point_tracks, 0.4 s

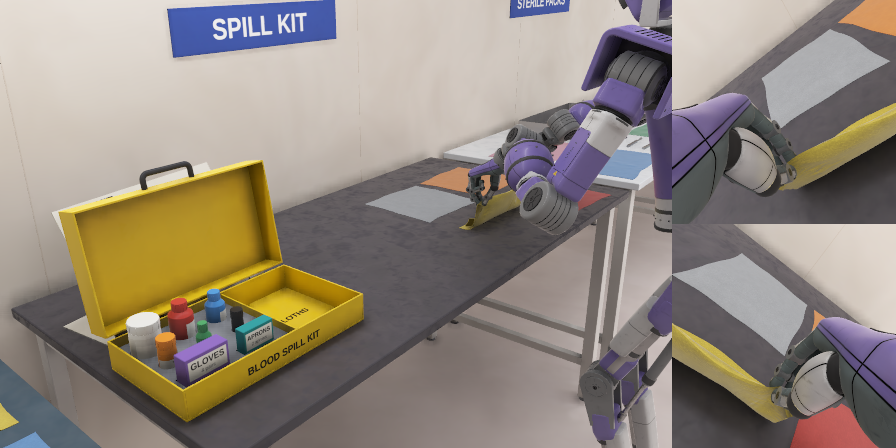R 543 -118 1892, -1 92 39, -74 -27 62, 0, tips 17 43 123, 24 54 125, 7 52 124, -10 43 56. L 406 -63 1756, -1 92 39, 73 27 -62, 0, tips 16 -43 122, 23 -57 125, 6 -55 124, -10 -43 56. Base. Camera 649, -4 -94 -35
0: (522.2, 144.3, 1.845)
1: (520.2, 184.1, 1.886)
2: (514.0, 182.6, 1.898)
3: (0.017, 0.043, 0.123)
4: (0.024, 0.054, 0.125)
5: (0.007, 0.052, 0.124)
6: (-0.010, 0.043, 0.056)
10: (486.2, 158.6, 1.710)
11: (484.9, 201.1, 1.750)
12: (478.5, 199.3, 1.763)
13: (0.016, -0.043, 0.122)
14: (0.023, -0.057, 0.125)
15: (0.006, -0.055, 0.124)
16: (-0.010, -0.043, 0.056)
base: (0.000, 0.000, 0.000)

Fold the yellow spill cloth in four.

0: (515.3, 127.0, 1.845)
1: (513.4, 167.1, 1.885)
2: (507.3, 165.7, 1.898)
3: (0.018, 0.067, 0.111)
4: (0.021, 0.042, 0.119)
5: (0.005, 0.042, 0.118)
6: (-0.010, 0.042, 0.056)
10: (478.7, 139.7, 1.709)
11: (477.6, 182.7, 1.749)
12: (471.3, 181.1, 1.762)
13: (0.019, -0.066, 0.111)
14: (0.021, -0.045, 0.120)
15: (0.006, -0.044, 0.119)
